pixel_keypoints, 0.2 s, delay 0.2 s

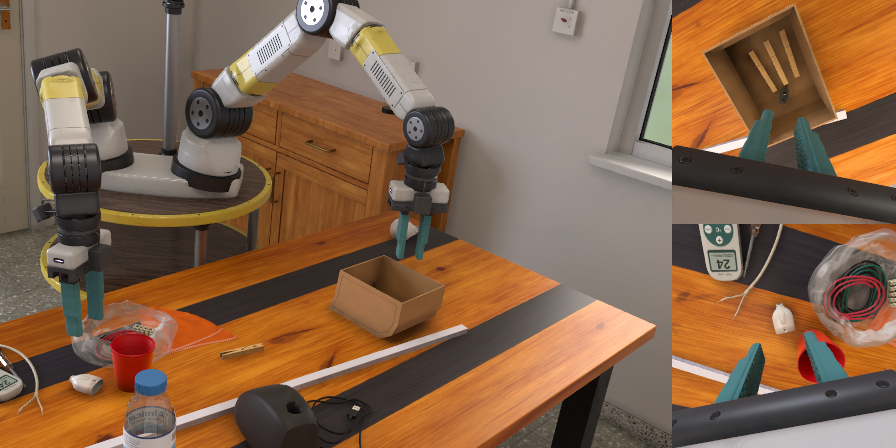R -411 158 1310, -5 93 36, 29 -33 90, 50. L 149 56 1609, -10 92 38, 99 5 16, 28. Camera 820, 11 -92 -38

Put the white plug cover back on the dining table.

R246538498238652498262624498 L581457500
